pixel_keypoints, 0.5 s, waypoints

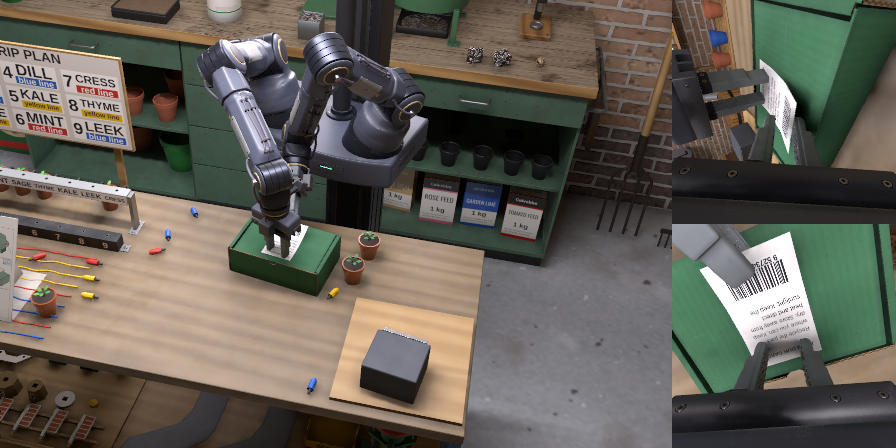R -139 59 1857, -1 72 69, 81 41 -42, 34. L -110 -12 1915, -6 96 -26, 18 26 95, 18. Base. Camera 2160, 4 -76 -65

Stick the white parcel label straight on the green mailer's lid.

R444463506437511507456526505 L468402499468476505464465494 B500500500
